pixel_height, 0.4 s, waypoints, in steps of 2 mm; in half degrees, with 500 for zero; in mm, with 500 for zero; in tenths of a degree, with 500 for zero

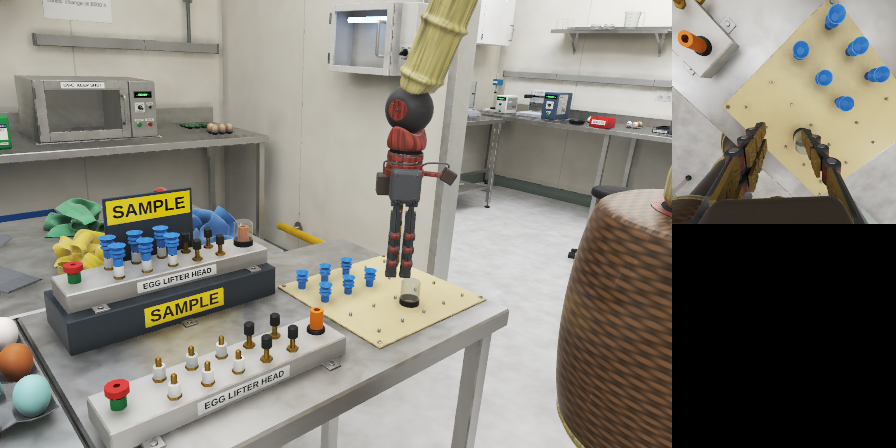R 130 357 904, 0 100 -1, -1 1 100, 51. Base. Camera 1319, 1 31 95, 100 -5 0

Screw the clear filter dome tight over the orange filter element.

R412259475500480500500 B500500500
